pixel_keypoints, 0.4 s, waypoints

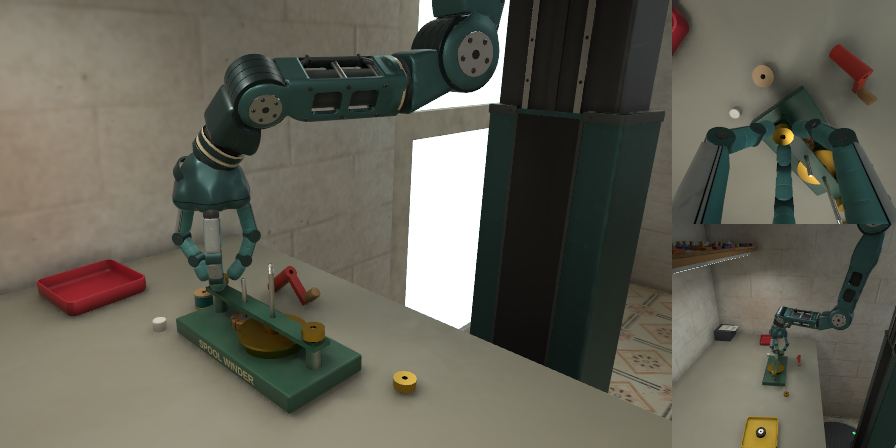R -154 64 656, 0 95 30, 93 11 -34, 25, tips 0 -22 152, 17 10 152, -18 10 153. Base. Camera 340, 0 -95 -31

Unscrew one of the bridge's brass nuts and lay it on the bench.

R375439498383561523382584474t500498500i503502500m497502499
